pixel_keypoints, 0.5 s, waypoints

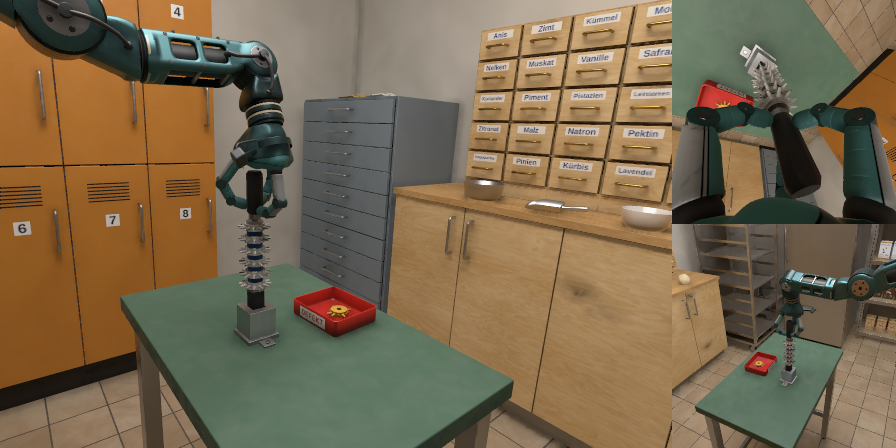R -147 -23 726, -25 88 42, -67 -46 58, 24, tips 0 -22 135, 17 10 135, -17 10 135. Base. Camera 391, 4 -97 -23

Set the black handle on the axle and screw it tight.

R408382491415483504425473501t500513493i484490488m515490488 B500500500
